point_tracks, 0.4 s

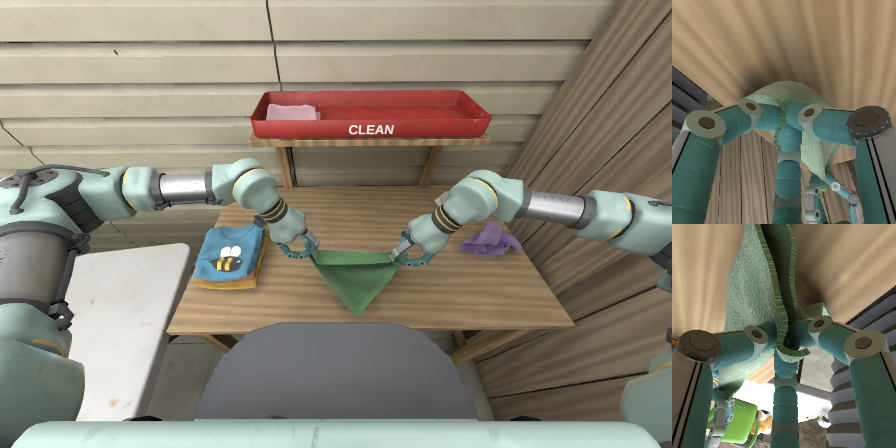R 163 86 582, -42 58 69, -7 74 -67, 5, tips 0 -11 144, 10 5 144, -8 6 143. L -71 69 592, 39 62 68, -12 -70 70, 0, tips 0 8 142, 5 -6 141, -7 1 140. Base. Head 0 48. Camera 640, 0 -67 -75
0: (431.1, 229.9, 0.499)
1: (397.3, 251.9, 0.590)
2: (398.5, 260.1, 0.573)
3: (0.000, -0.011, 0.144)
4: (0.010, 0.005, 0.144)
5: (-0.008, 0.006, 0.143)
10: (283.1, 220.9, 0.510)
11: (307.9, 246.2, 0.599)
12: (308.1, 252.2, 0.585)
13: (0.000, 0.008, 0.142)
14: (0.005, -0.006, 0.141)
15: (-0.007, 0.001, 0.140)
base: (0.000, 0.000, 0.000)
head: (0.000, 0.838)

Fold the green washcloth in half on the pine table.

0: (441.4, 204.7, 0.442)
1: (404.5, 231.3, 0.543)
2: (403.3, 246.0, 0.507)
3: (0.000, 0.017, 0.124)
4: (-0.023, -0.013, 0.113)
5: (0.023, -0.013, 0.114)
10: (273.4, 202.6, 0.455)
11: (301.1, 230.1, 0.553)
12: (305.2, 242.8, 0.519)
13: (0.000, -0.014, 0.126)
14: (-0.022, 0.013, 0.115)
15: (0.022, 0.012, 0.115)
